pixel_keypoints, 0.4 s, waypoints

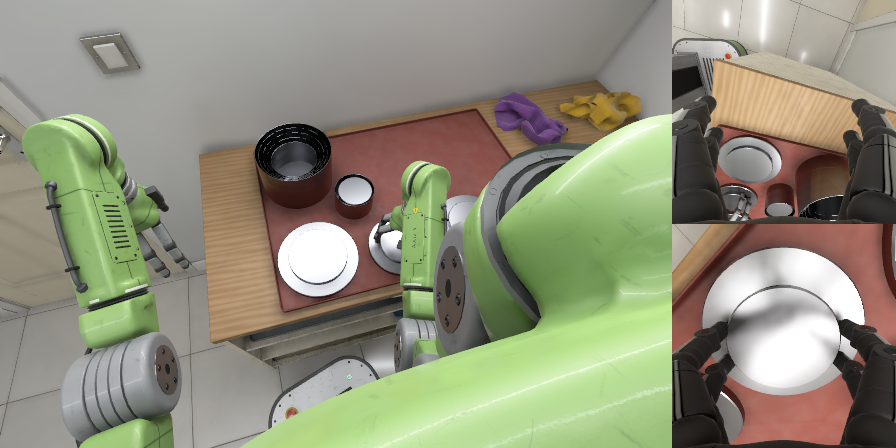R 175 46 835, 0 50 86, -93 -32 18, 104, tips 19 -60 147, 18 60 147, -18 59 147, -18 -60 147. L -346 27 631, 0 50 87, -50 -75 43, 126, tips 18 74 147, 18 -74 147, -18 -74 147, -18 74 147. Base. Head -30 60. Camera 780, 0 -50 -87

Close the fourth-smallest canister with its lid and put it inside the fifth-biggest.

R576478467586525473545505470t499512501i500482502m500482502r500520502 L295470500 B500500500
